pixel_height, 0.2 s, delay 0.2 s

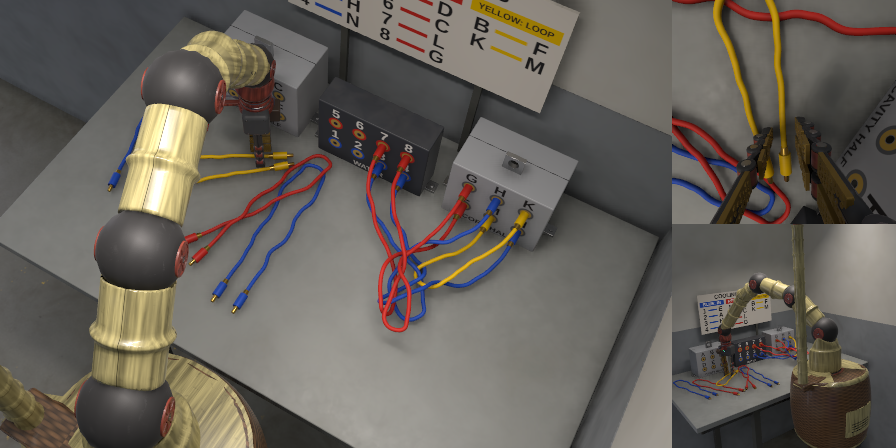R -129 1428 989, -1 100 -1, -3 1 100, 30. Base. Camera 1450, 2 87 50, 100 -2 0

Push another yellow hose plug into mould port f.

R259151021500500500500 B500500500
